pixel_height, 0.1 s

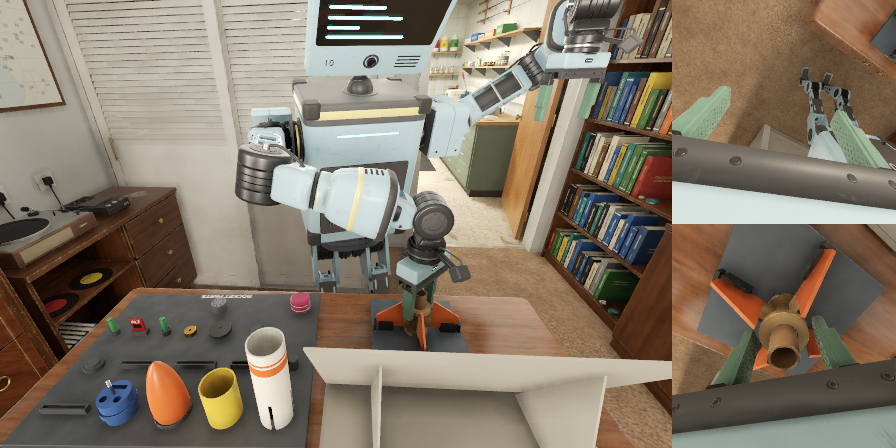R 162 442 494, 0 100 0, -75 0 -66, 60. L 511 100 732, 0 100 0, -97 0 -23, 110. Base. Camera 521, -1 45 89, 100 2 0

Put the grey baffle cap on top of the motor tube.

R418300092 L561113421 B500500500
